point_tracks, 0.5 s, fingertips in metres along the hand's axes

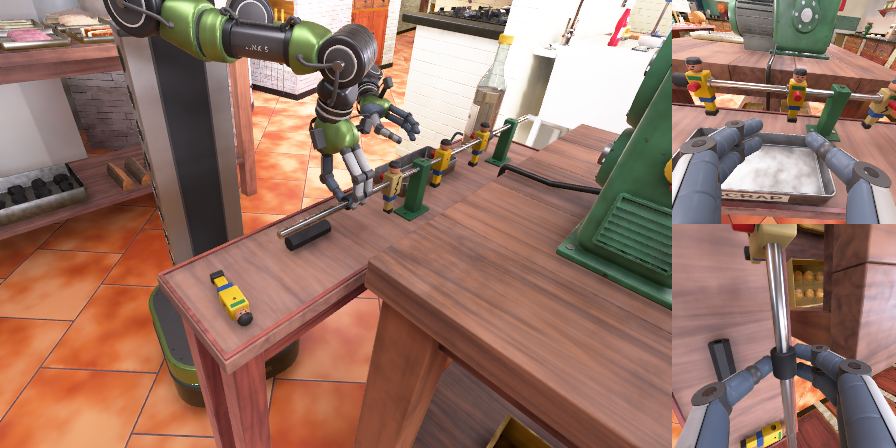R 25 -45 663, 24 92 30, 66 7 -75, 18, tips 0 -18 144, 12 18 146, -12 17 146. L 171 -220 920, 62 71 -32, -72 36 -59, 46, tips 0 32 145, 12 -31 147, -12 -31 147. Base. Camera 466, 6 -81 -58
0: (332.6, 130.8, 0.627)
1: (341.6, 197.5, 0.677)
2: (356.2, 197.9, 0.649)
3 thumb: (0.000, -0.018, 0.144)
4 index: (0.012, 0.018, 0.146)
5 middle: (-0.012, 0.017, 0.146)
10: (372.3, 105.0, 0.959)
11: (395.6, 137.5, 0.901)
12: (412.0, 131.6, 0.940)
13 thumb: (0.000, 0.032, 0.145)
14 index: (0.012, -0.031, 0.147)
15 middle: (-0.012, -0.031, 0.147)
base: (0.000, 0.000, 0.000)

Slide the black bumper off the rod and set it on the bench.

0: (276.4, 147.2, 0.557)
1: (293.2, 220.6, 0.602)
2: (301.6, 221.7, 0.584)
3 thumb: (0.000, 0.007, 0.132)
4 index: (0.012, -0.002, 0.138)
5 middle: (-0.012, -0.002, 0.138)
10: (372.2, 105.0, 0.959)
11: (395.5, 137.5, 0.901)
12: (411.9, 131.5, 0.940)
14 index: (0.012, -0.032, 0.147)
15 middle: (-0.012, -0.032, 0.147)
